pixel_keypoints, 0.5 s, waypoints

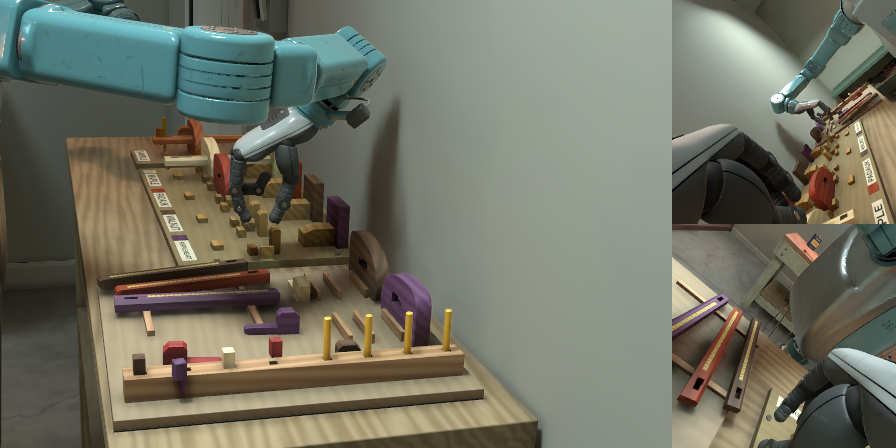R -96 -14 1243, -7 95 29, -99 -3 -14, 11, tips 15 29 124, 15 65 125, 6 44 74. L -334 -251 1719, 28 95 -16, -53 30 79, 5, tips 15 -37 124, 21 -56 125, 4 -57 125. Base. Camera 424, 4 -96 -28

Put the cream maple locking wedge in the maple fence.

R469391411477540415449542409t500500500i500500500m500500500 L295194500308292501315281499t500500500i500500500m500500499 B500500500
